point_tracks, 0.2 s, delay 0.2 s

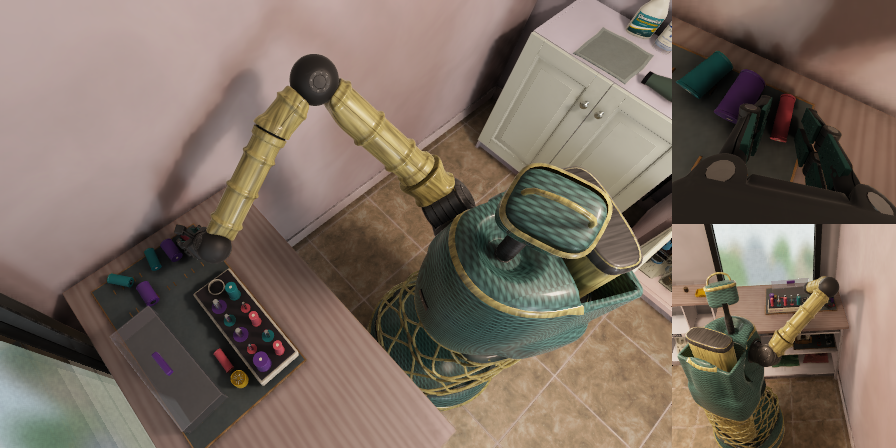R -434 47 1284, -53 -5 84, 65 -66 37, 42. Base. Camera 1212, 3 -47 -88
0: (201.4, 242.1, 1.183)
1: (182.5, 245.9, 1.272)
2: (198.5, 231.8, 1.296)
base: (0.000, 0.000, 0.000)

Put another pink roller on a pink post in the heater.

0: (201.4, 241.9, 1.183)
1: (185.9, 242.7, 1.278)
2: (195.0, 234.8, 1.291)
